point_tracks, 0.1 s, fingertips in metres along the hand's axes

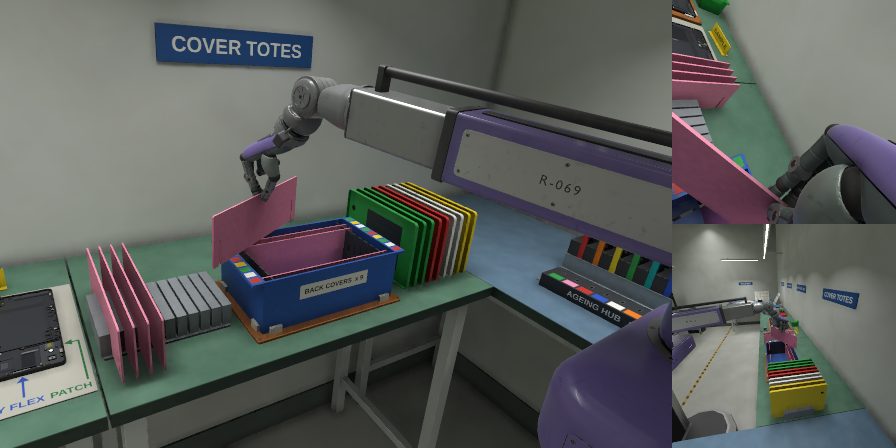R -147 -58 912, -4 88 47, -89 -25 39, 0, tips 14 41 121, 23 53 121, 5 55 122, -8 29 65, -17 31 56. Base. Camera 539, 9 -92 -38
0: (257.7, 133.6, 0.855)
1: (264.3, 194.3, 0.908)
2: (255.8, 192.0, 0.916)
3 thumb: (0.014, 0.041, 0.121)
4 index: (0.023, 0.053, 0.121)
5 middle: (0.005, 0.055, 0.122)
6 ring: (-0.008, 0.029, 0.065)
7 little: (-0.017, 0.031, 0.056)
base: (0.000, 0.000, 0.000)

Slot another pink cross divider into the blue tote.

0: (280.9, 133.4, 0.886)
1: (287.2, 192.6, 0.936)
2: (280.3, 189.8, 0.948)
3 thumb: (0.016, 0.057, 0.114)
4 index: (0.022, 0.045, 0.118)
5 middle: (0.006, 0.047, 0.118)
6 ring: (-0.008, 0.029, 0.063)
7 little: (-0.016, 0.030, 0.058)
